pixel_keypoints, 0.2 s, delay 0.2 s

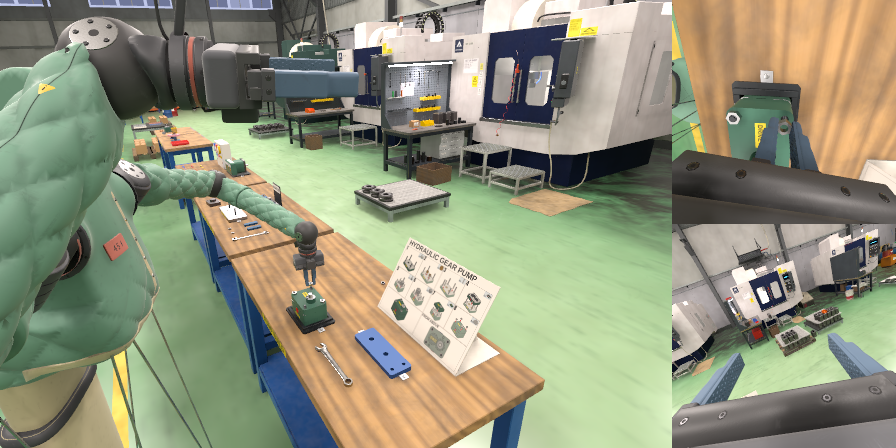R -3 -152 388, 98 -5 18, 18 47 -86, 110. L -99 225 1468, 5 92 39, 95 -16 27, 16. Base. Camera 881, -5 -92 -38

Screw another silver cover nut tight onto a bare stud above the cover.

R374274500 L471546502476585500471587503 B500500500
